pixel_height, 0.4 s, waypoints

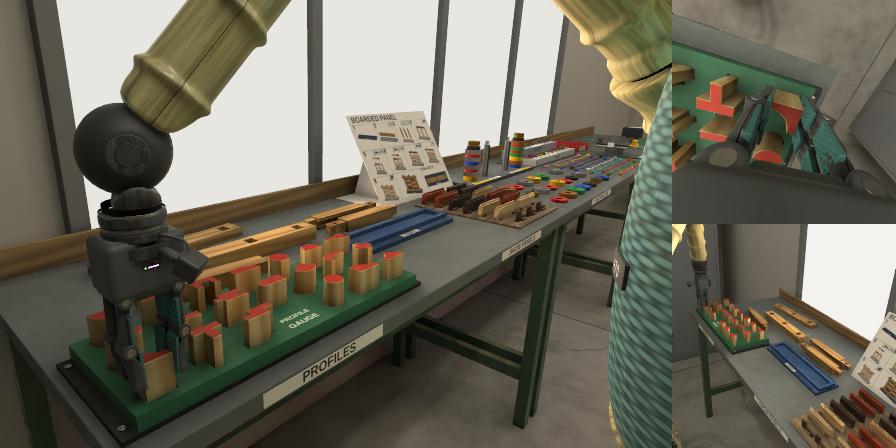R -202 294 443, 0 100 0, -68 0 -73, 33. Base. Camera 354, 0 29 96, 100 -1 0

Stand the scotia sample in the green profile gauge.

R151363053500500500490 B500500500
